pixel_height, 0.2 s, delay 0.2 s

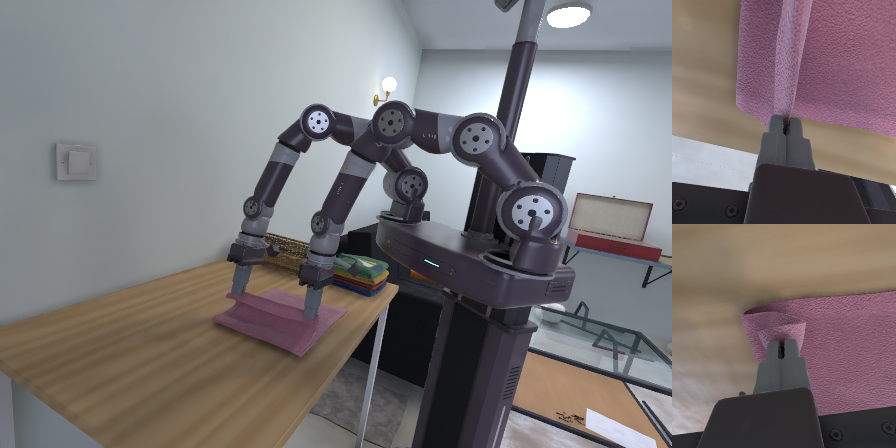R -211 378 822, -11 98 -16, 40 19 90, 4. L -8 378 743, -5 99 -9, 40 10 91, 4. Base. Camera 463, 3 19 98, 99 -14 0

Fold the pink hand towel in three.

R244296050496500503500 L314319051498500500499 B500500500
